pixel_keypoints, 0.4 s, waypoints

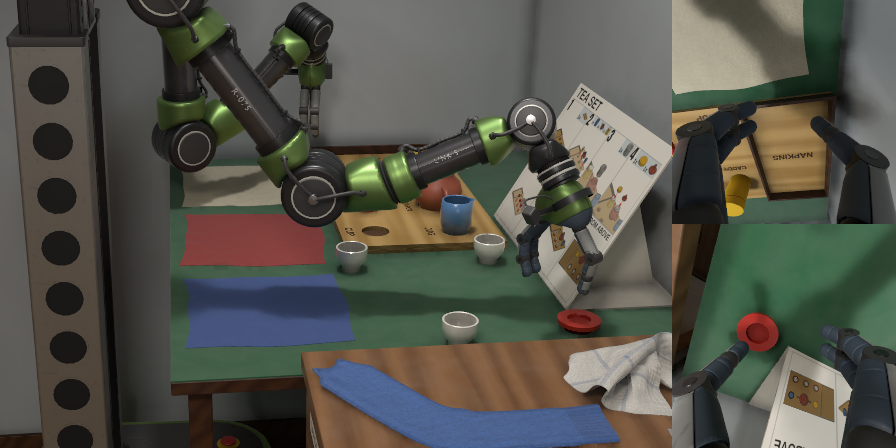R 340 78 1710, -2 93 36, -69 -27 67, 79, tips 0 -48 145, 12 48 147, -12 47 147. L -52 -212 2370, -2 93 36, 8 -36 93, 59, tips 0 39 145, 12 -38 147, -12 -38 146. Base. Camera 763, 2 -93 -36

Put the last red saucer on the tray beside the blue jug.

R752487491772613488717581493t500500500i500500500m500500500 L475268500477342501473359499t500500500i500500500m500500500 B500500500
